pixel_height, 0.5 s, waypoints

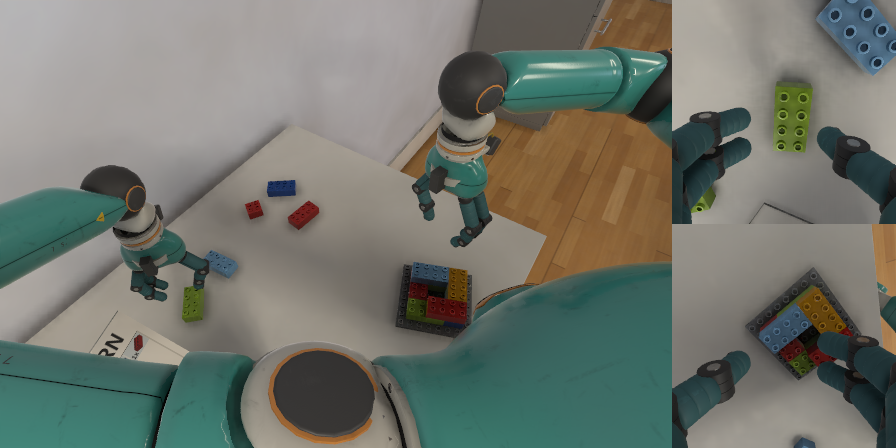R 147 480 370, 4 100 -5, 64 -6 -76, 45, tips 0 -32 145, 12 31 147, -12 31 147. L -305 575 324, -2 100 -1, 98 2 18, 45, tips 0 32 145, 12 -30 146, -12 -30 147. Base. Camera 640, -4 79 62, 100 5 0

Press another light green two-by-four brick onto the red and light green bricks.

R444222161t500500500i500499500m500500500 L188293031500501501494t500496500i500503500m500503500
